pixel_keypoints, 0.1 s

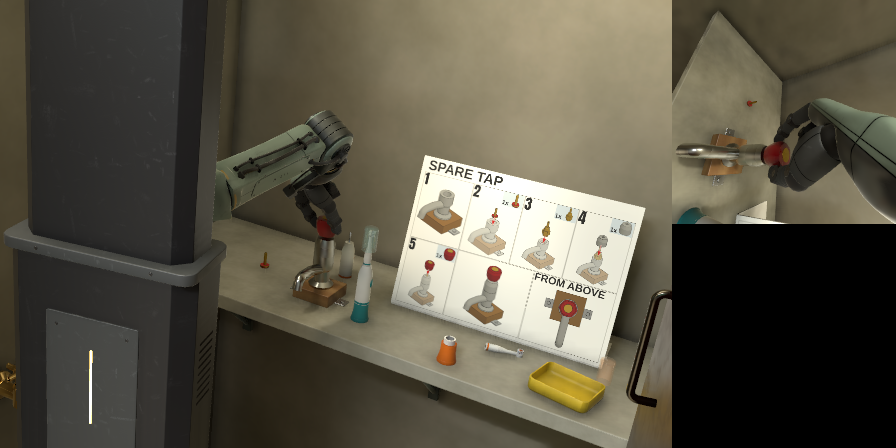R -17 -8 1672, 33 75 57, -51 -36 78, 21, tips 20 26 148, 35 79 150, 8 52 87, -13 48 77. Camera 758, 11 -93 -36

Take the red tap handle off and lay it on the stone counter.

R468415498492491501486485494t505553478i495455475m500500496r500500497
